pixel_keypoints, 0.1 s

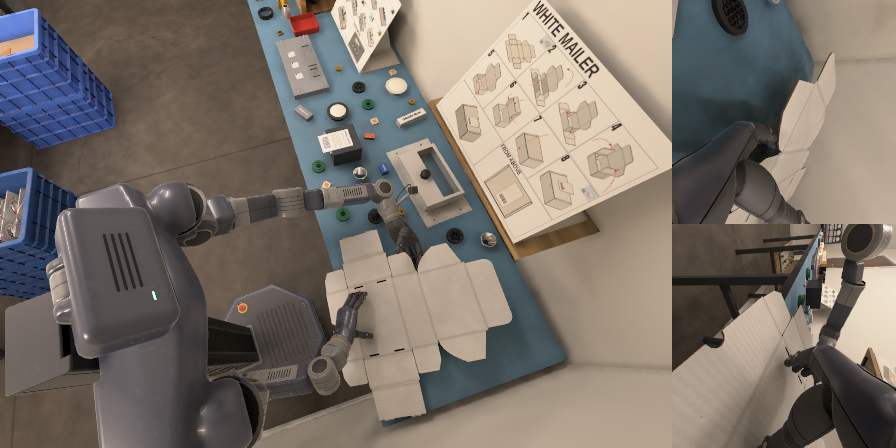R 86 279 951, 74 3 67, -25 -91 32, 96, tips 16 -13 123, 21 106 124, 4 106 125, -13 107 122, -28 104 102. L 222 105 942, -9 79 -61, -72 -47 -51, 96, tips 15 12 123, 21 -105 124, 4 -106 125, -13 -106 122, -27 -102 104. Base. Camera 1824, -2 -38 -93

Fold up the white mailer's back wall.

R498646512533664510522607509t500500500i500499500m500500500 L570503500t500499500i500500500m500501500r500501500l499498499
